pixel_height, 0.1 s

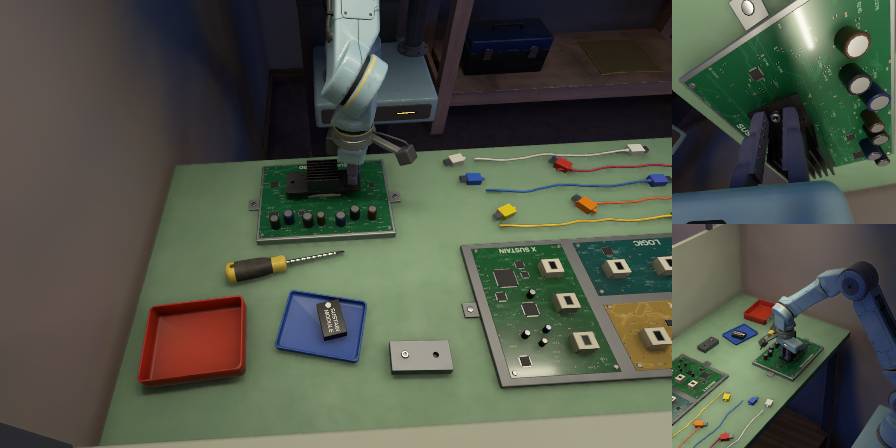R 16 517 503, 0 100 0, -22 0 -98, 15. Camera 570, -2 79 61, 100 3 0

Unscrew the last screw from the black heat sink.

R350175053500556500500
